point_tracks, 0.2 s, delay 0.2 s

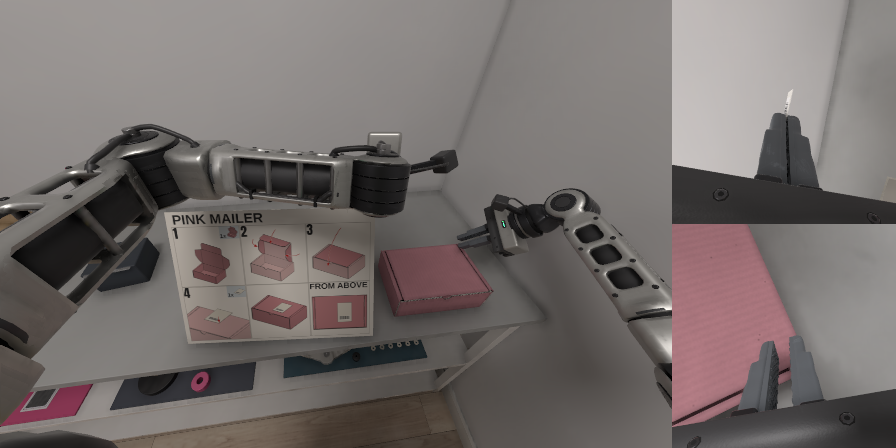R 332 45 580, -50 35 79, 10 -88 46, 12. L 94 -119 440, 22 -36 91, 0 93 37, 0. Base. Head 10 42. Camera 545, 0 -74 -67
0: (515.8, 224.3, 0.485)
1: (464.0, 246.1, 0.573)
2: (462.1, 234.8, 0.587)
10: (380.8, 171.7, 0.331)
11: (382.6, 167.5, 0.444)
12: (383.4, 157.0, 0.436)
base: (0.000, 0.000, 0.000)
head: (0.176, 0.733)

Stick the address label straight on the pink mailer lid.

0: (515.9, 224.2, 0.485)
1: (464.1, 246.0, 0.573)
2: (462.1, 234.7, 0.587)
10: (429.9, 209.1, 0.349)
11: (418.8, 196.7, 0.462)
12: (420.6, 187.1, 0.455)
head: (0.173, 0.732)
